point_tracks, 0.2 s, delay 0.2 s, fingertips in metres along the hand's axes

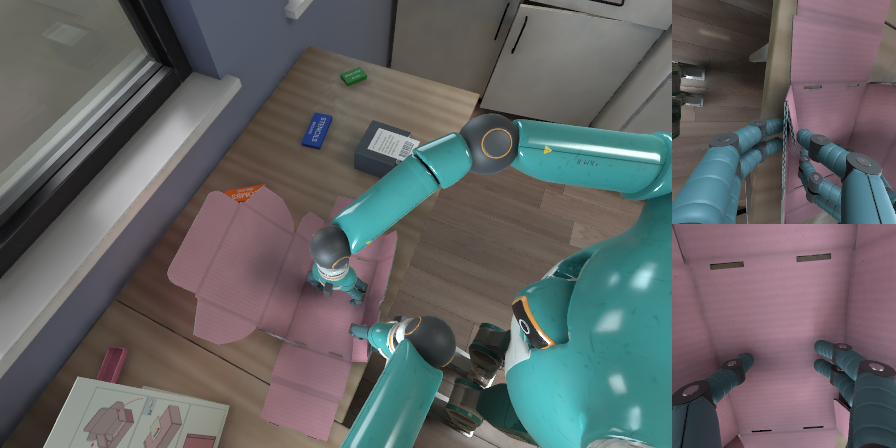R 3 152 831, 5 48 88, 95 26 -19, 66, tips 0 -42 146, 12 41 147, -12 41 147. L 71 233 745, -27 28 92, -90 -41 -14, 12, tips 0 22 143, 12 -7 144, -12 -7 144. Base. Camera 824, -4 -47 -88
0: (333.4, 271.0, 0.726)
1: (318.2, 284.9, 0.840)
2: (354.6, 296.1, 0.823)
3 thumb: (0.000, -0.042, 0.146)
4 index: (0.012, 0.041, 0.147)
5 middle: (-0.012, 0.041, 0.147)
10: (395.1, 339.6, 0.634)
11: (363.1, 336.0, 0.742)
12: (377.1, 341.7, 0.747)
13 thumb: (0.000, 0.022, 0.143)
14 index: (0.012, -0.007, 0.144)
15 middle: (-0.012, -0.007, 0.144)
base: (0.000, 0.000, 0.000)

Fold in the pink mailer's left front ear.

0: (333.8, 272.8, 0.735)
1: (321.5, 287.2, 0.847)
2: (351.3, 296.4, 0.834)
3 thumb: (0.000, -0.041, 0.146)
4 index: (0.012, 0.035, 0.147)
5 middle: (-0.012, 0.039, 0.147)
10: (394.3, 333.3, 0.595)
11: (357.0, 333.0, 0.704)
12: (395.5, 347.0, 0.705)
13 thumb: (0.000, 0.047, 0.145)
14 index: (0.012, -0.032, 0.147)
15 middle: (-0.012, -0.032, 0.146)
